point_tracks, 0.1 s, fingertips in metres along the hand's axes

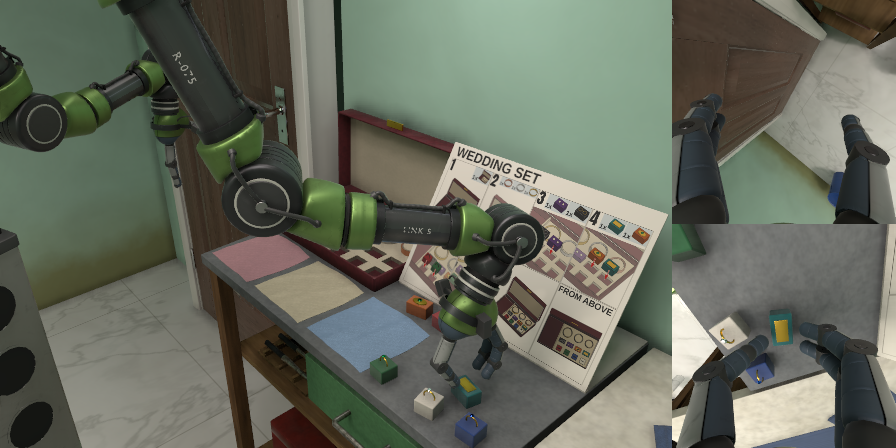R 203 226 956, 11 86 50, 90 -31 32, 34, tips 0 -26 145, 12 25 146, -12 25 147. L -342 -159 1499, 27 57 78, -43 79 -43, 126, tips 0 75 145, 12 -74 147, -12 -74 147. Camera 1514, -4 -88 -47
0: (466.9, 309.2, 0.896)
1: (452.8, 377.8, 0.948)
2: (481.9, 364.3, 0.965)
3 thumb: (0.000, -0.026, 0.145)
4 index: (0.012, 0.025, 0.146)
5 middle: (-0.012, 0.025, 0.147)
10: (168.4, 122.0, 1.406)
11: (176.1, 180.0, 1.468)
12: (208.1, 134.4, 1.531)
13 thumb: (0.000, 0.075, 0.145)
14 index: (0.012, -0.074, 0.147)
15 middle: (-0.012, -0.074, 0.147)

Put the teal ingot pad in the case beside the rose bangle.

0: (469.9, 312.9, 0.901)
1: (453.0, 381.5, 0.951)
2: (481.9, 369.3, 0.969)
5 middle: (-0.012, 0.024, 0.147)
10: (168.4, 122.0, 1.407)
11: (176.1, 180.1, 1.468)
12: (208.1, 134.4, 1.531)
